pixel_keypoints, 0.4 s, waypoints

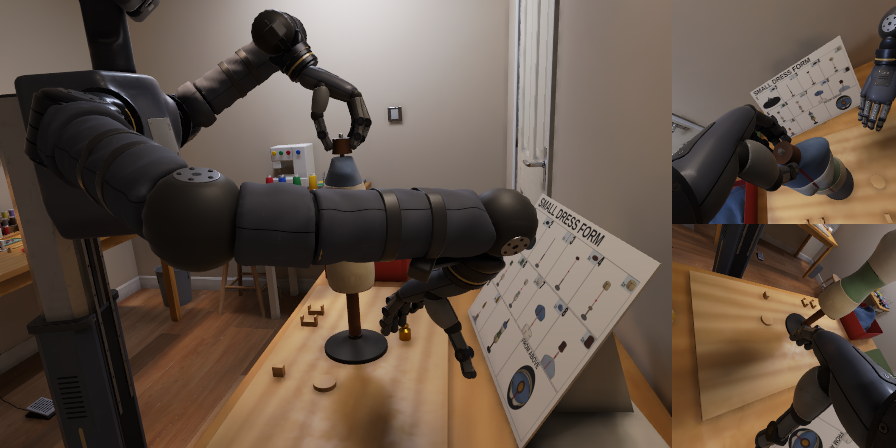R 119 171 613, 8 96 26, -57 -17 80, 96, tips 15 -26 115, 21 120 115, 4 121 117, -12 121 113, -28 114 95. L 9 -142 793, 8 99 15, -100 7 5, 28, tips 15 -25 124, 21 -67 126, 4 -68 125, -13 -62 122, -28 -63 109. Base. Camera 1270, -8 -97 -25

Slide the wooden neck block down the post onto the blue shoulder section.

R584563500t500500501i500500500m500500500r500500500l499503497 L499278503495385503514383504t501490498i500507498m500503499r500499500l500500500 B500500500
